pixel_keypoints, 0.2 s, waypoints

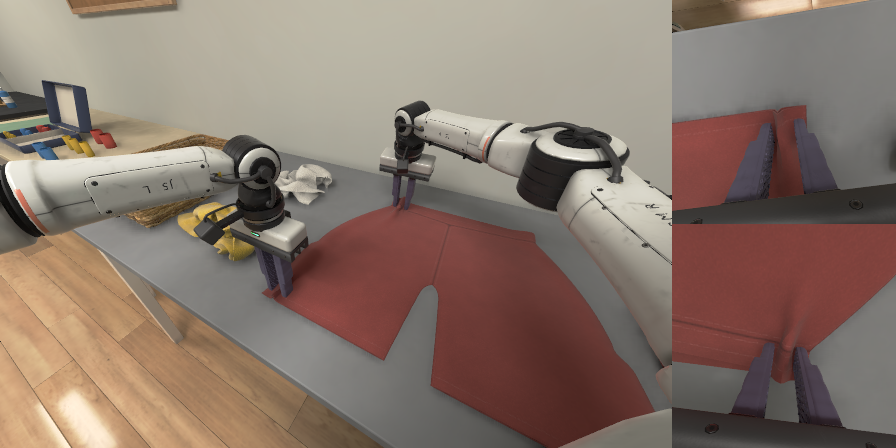R 196 -63 721, 12 64 76, -87 -30 39, 23. L -111 123 481, 1 79 61, -87 -29 39, 24. Base. Head -20 37. Camera 1183, 0 -80 -60

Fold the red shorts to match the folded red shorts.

R569421505570472506559467501 L435526504438588499452599504 B500500500 E500500
